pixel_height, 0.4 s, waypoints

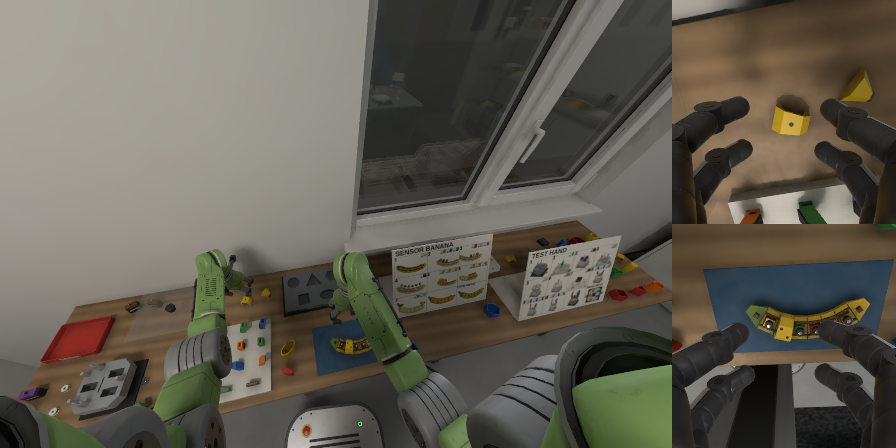R 43 732 290, 1 100 -6, 98 0 18, 49, tips 18 -32 147, 18 33 147, -18 32 146, -18 -32 146. L -381 837 429, 0 99 17, 100 0 0, 50, tips 19 33 146, 18 -33 147, -18 -33 147, -18 33 147. Base. Camera 923, 0 73 69, 100 -1 0

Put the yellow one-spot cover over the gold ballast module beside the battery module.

R348313191500500501501t500500500i500500500m500500500r500500500 L240288088500500500501i500500500m500500500r500500500 B500499500
